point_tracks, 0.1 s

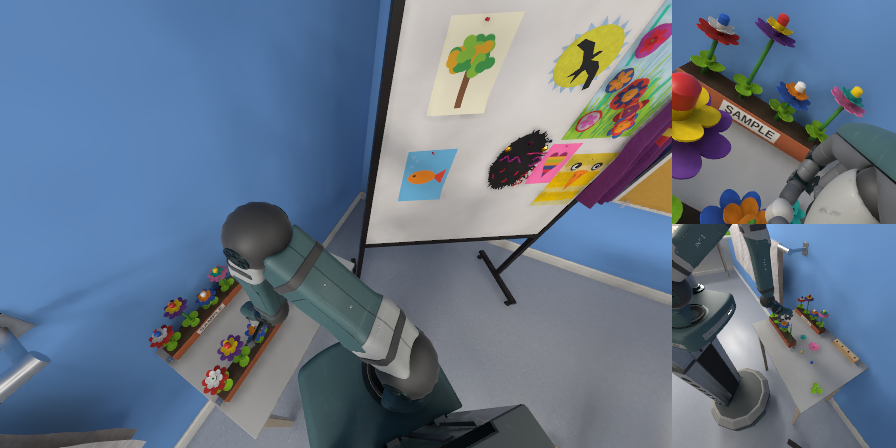R -282 345 779, -8 75 66, -80 -44 40, 5, tips 18 33 106, 18 61 108, 6 45 63. Base. Camera 962, 0 -67 -74
0: (247.8, 304.7, 0.700)
1: (256.2, 324.4, 0.774)
2: (251.6, 320.0, 0.784)
3: (0.018, 0.033, 0.106)
4: (0.018, 0.061, 0.108)
5: (0.006, 0.045, 0.063)
base: (0.000, 0.000, 0.000)

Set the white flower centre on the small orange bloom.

0: (247.5, 305.2, 0.701)
1: (255.5, 324.5, 0.776)
2: (251.7, 320.9, 0.784)
3: (0.018, 0.036, 0.104)
4: (0.019, 0.055, 0.105)
